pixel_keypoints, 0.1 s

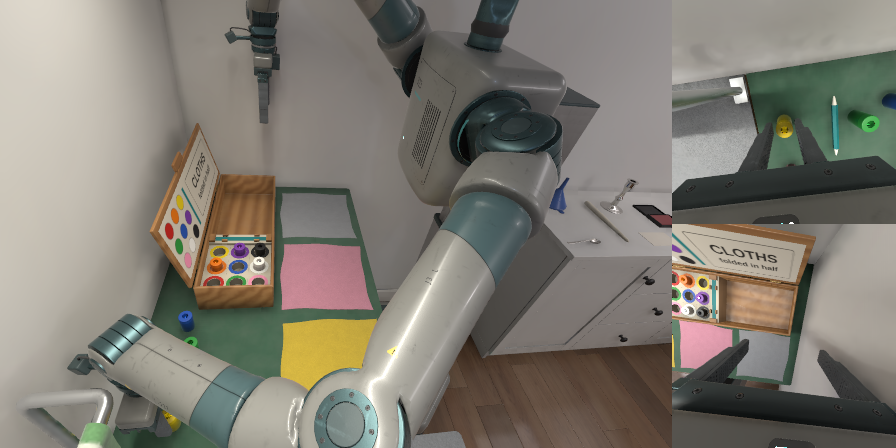R -219 -352 1016, -12 75 65, -13 -66 74, 128. L -320 364 627, -12 75 65, -13 -66 74, 40. Camera 1546, 12 -75 -65

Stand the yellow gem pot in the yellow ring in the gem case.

R427267500427343500429314500 L317744503335759502327811502
